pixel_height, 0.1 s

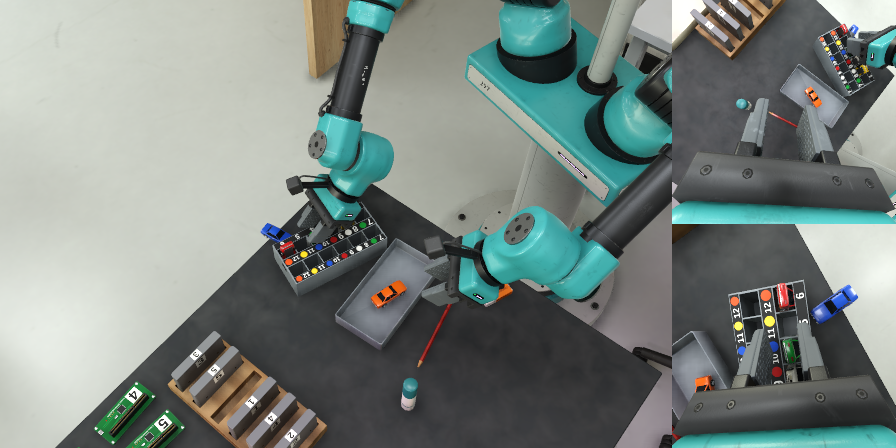R -81 1240 789, -54 78 -31, -49 1 87, 30. L 123 1033 556, -64 76 10, 15 0 99, 33. Camera 1332, -2 84 54, 100 3 0

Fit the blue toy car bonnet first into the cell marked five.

R312230085500500500491 L436283299
